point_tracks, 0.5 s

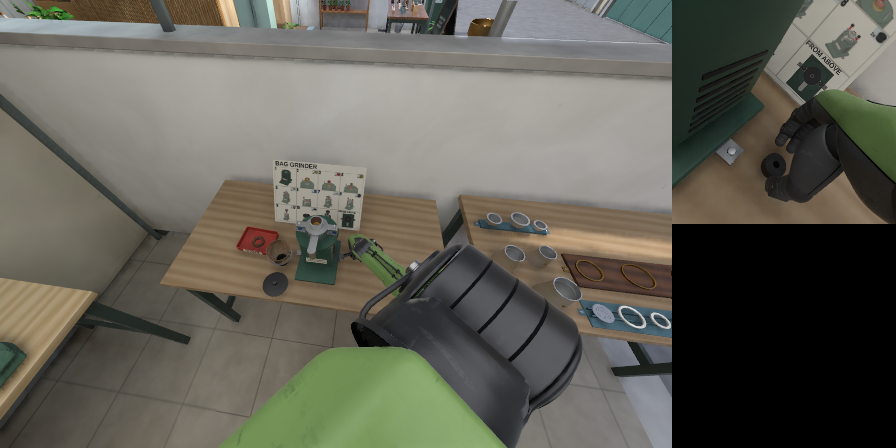R 76 124 982, 0 60 80, -8 -80 59, 37, tips 15 21 124, 24 73 125, 6 73 125, -10 40 66. Base. Head -40 53. Camera 893, 0 -60 -80
0: (354.2, 236.2, 0.886)
1: (353.2, 257.0, 0.965)
2: (351.5, 245.6, 0.999)
3: (0.015, 0.021, 0.124)
4: (0.024, 0.073, 0.125)
5: (0.006, 0.073, 0.125)
6: (-0.010, 0.040, 0.066)
base: (0.000, 0.000, 0.000)
head: (-0.699, 0.929)

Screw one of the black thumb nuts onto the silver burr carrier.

0: (354.0, 238.0, 0.896)
1: (352.6, 255.4, 0.984)
2: (351.8, 250.2, 0.999)
3: (0.015, 0.033, 0.123)
4: (0.023, 0.061, 0.125)
5: (0.006, 0.062, 0.125)
6: (-0.010, 0.040, 0.064)
head: (-0.696, 0.929)
